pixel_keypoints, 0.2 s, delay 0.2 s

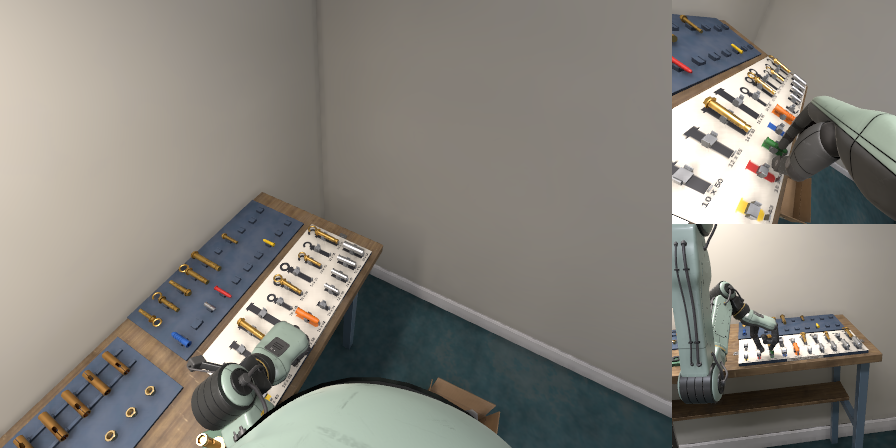R -116 298 719, 1 61 79, 51 -69 52, 6, tips 19 37 149, 21 71 149, 8 52 90, -13 49 79. Base. Camera 790, 0 -66 -76

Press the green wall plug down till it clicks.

R439664485443704480451685486t500500500i498509504m500500500r500500500 B500500500
